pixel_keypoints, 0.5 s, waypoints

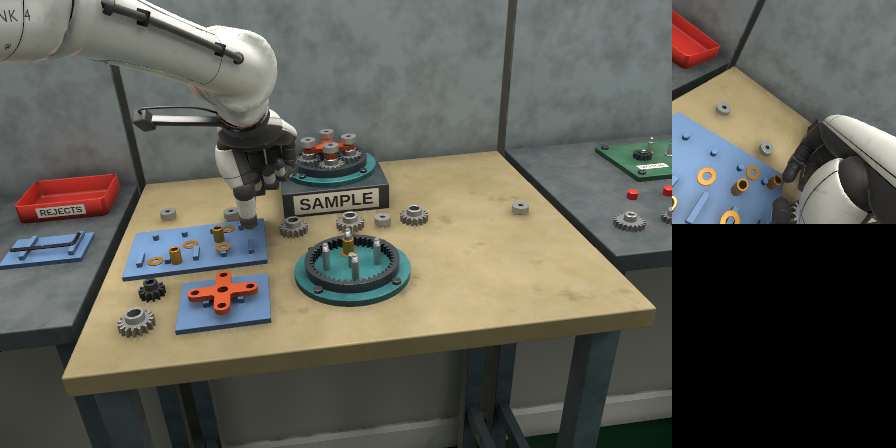R -129 -14 889, 7 87 49, -6 -49 87, 10, tips 24 44 154, 25 89 156, 9 62 105, -14 57 93, -31 55 84. Base. Camera 1289, -6 -88 -47

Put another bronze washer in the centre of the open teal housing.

R387386530399497532395486524t500500500i500500500m500500500r500500500l500500500
